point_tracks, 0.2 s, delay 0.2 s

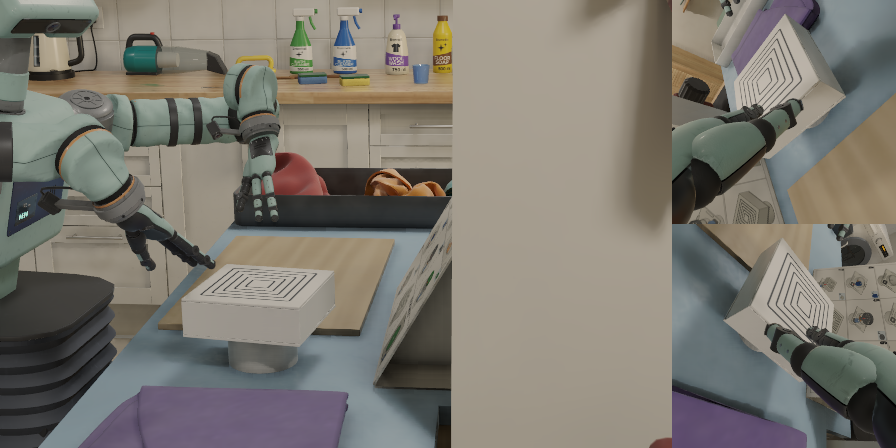R -222 81 1400, 14 99 4, 60 -12 79, 41, tips 57 74 73, 29 123 78, 5 131 84. L -102 -23 1785, 23 91 36, -7 -35 93, 40, tips 57 -74 73, 29 -121 80, 5 -132 82. Base. Camera 1400, -2 -97 -25
0: (143.7, 192.6, 1.395)
1: (139.5, 291.7, 1.376)
2: (174.8, 283.8, 1.424)
3: (0.057, 0.074, 0.073)
4: (0.029, 0.123, 0.078)
5: (0.005, 0.131, 0.084)
10: (251.1, 138.1, 1.742)
11: (270.4, 202.0, 1.813)
12: (271.1, 214.7, 1.757)
13: (0.057, -0.074, 0.073)
14: (0.029, -0.121, 0.080)
15: (0.005, -0.132, 0.082)
base: (0.000, 0.000, 0.000)

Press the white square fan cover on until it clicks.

0: (132.8, 193.8, 1.379)
1: (127.5, 294.1, 1.361)
2: (163.6, 286.3, 1.409)
5: (0.005, 0.132, 0.082)
10: (251.2, 134.5, 1.759)
11: (269.8, 197.8, 1.831)
12: (270.5, 210.5, 1.774)
13: (0.058, -0.073, 0.073)
14: (0.029, -0.122, 0.079)
15: (0.005, -0.131, 0.083)
